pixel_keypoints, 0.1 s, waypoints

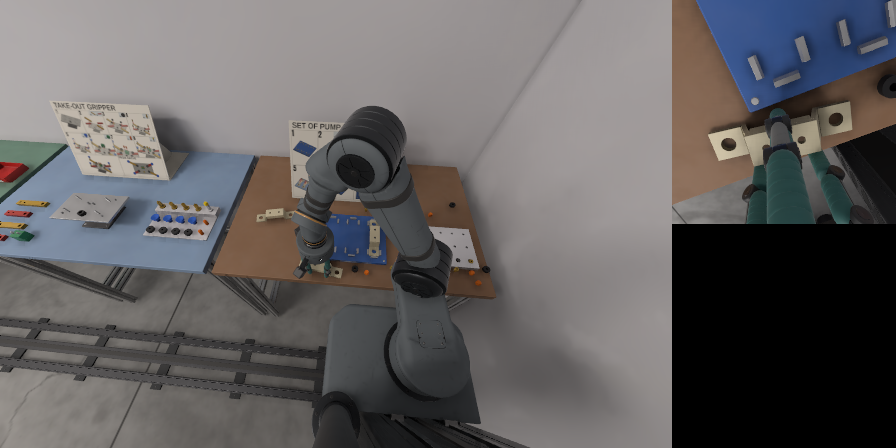R -56 147 751, 0 56 83, 96 -24 16, 50. Base. Head 5 56. Camera 1586, 0 -56 -83

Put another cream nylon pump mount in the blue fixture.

R480540499474567500492560498 B500500500 E497500
